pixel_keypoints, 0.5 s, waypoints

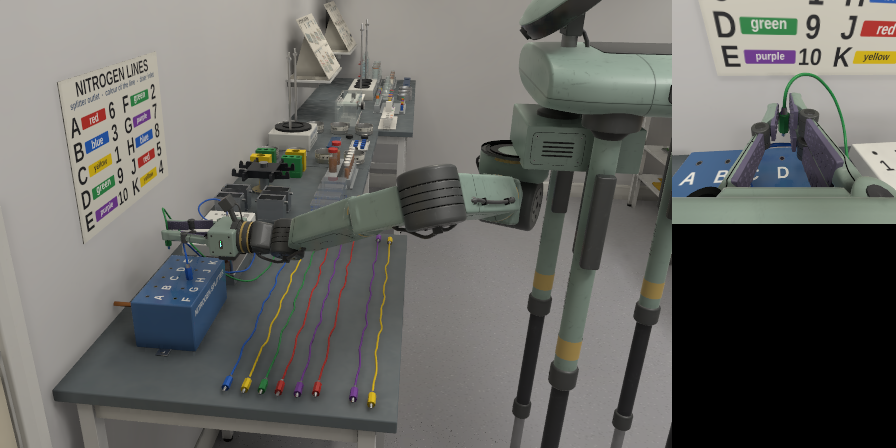R -332 18 1255, -98 -5 20, 20 -38 90, 12. Base. Camera 1443, 1 -92 -38

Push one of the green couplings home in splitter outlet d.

R394537517337538514341532506 B500500500
